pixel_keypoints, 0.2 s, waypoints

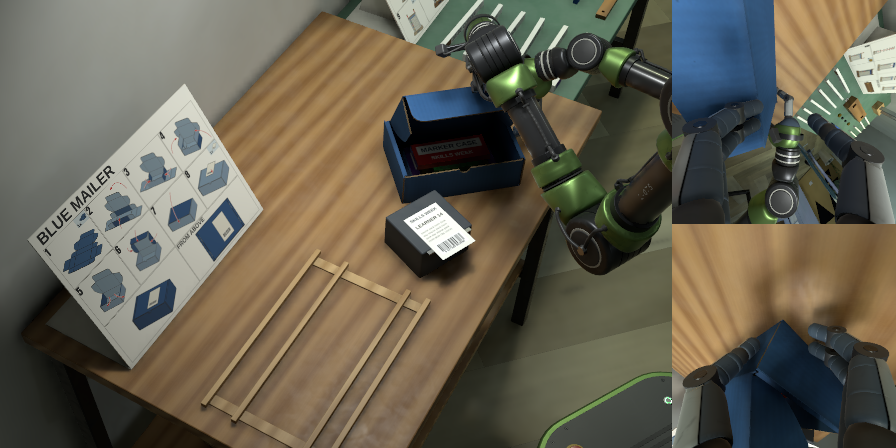R 345 -215 2016, -37 66 66, 85 53 -6, 53, tips 0 -36 146, 12 34 146, -12 35 147. L 267 -294 1823, 7 23 97, -10 -97 23, 50, tips 0 35 146, 12 -31 146, -12 -34 146. Base. Camera 1444, 0 -65 -76

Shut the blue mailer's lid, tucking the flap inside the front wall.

R693278500649329501681359500t500499500i500500500m500500499 L649263502640271502646327501t500500499i500492502m500498500 B500500500
